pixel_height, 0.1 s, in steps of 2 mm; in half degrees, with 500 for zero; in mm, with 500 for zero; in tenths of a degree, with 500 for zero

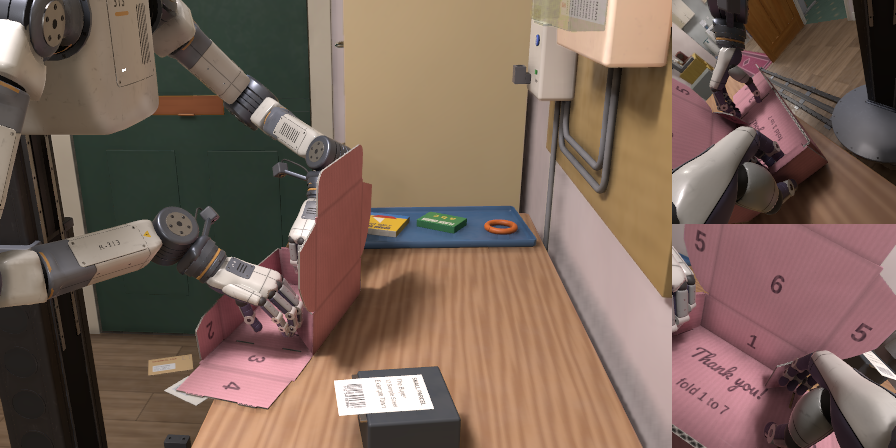R -111 526 1005, 25 95 16, 95 -21 -25, 49, tips 15 14 125, 21 78 125, 4 79 125, -12 80 122, -28 82 110. L -65 526 1215, 4 100 6, 38 -7 92, 3, tips 17 -37 124, 21 -55 124, 5 -56 123, -12 -54 121, -27 -56 109. Base. Camera 1331, -1 34 94, 100 2 0

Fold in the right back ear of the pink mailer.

R291319400494509493501t500500500i500500500m500500500r500499500l500499500 L307272400500500501497t503468484i498522488m500507496r501506497l500500500 B500500500
